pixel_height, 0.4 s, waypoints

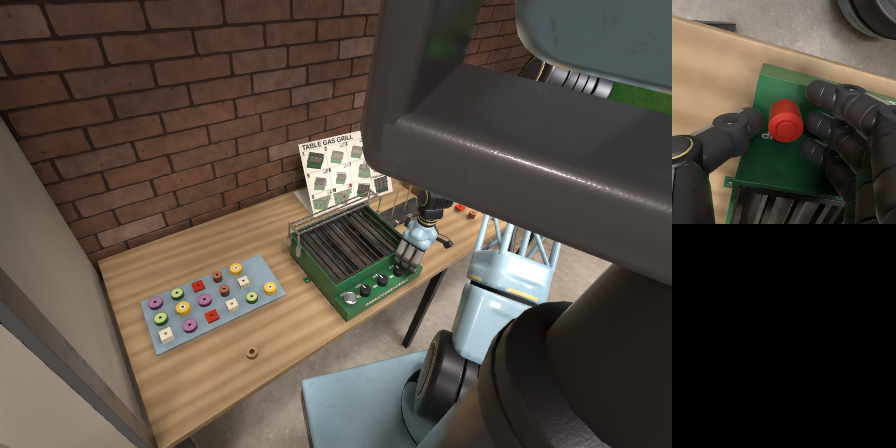R 343 869 780, -1 100 -3, -66 -3 -75, 38, tips 0 -32 176, 30 27 177, 0 30 178, -30 28 178. Base. Camera 947, 6 68 73, 100 -9 0

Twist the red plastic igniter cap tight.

R413254102500500500499t500500500i500502501m500499500r500501500 B500500500
